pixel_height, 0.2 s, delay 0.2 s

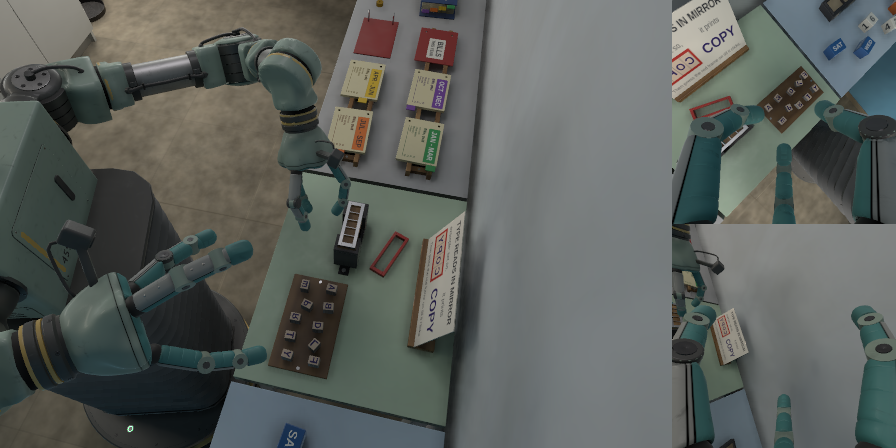R -106 431 187, 86 20 48, 52 -32 -79, 142, tips 0 -82 147, 71 41 147, -71 41 147. L -34 681 432, 15 84 -52, -42 -42 -80, 56, tips 0 44 147, 28 -16 147, -28 -16 147. Camera 959, 0 86 51, 100 0 0

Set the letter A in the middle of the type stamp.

R230282528 L335254151507499528477t500487498i489506497m511506497
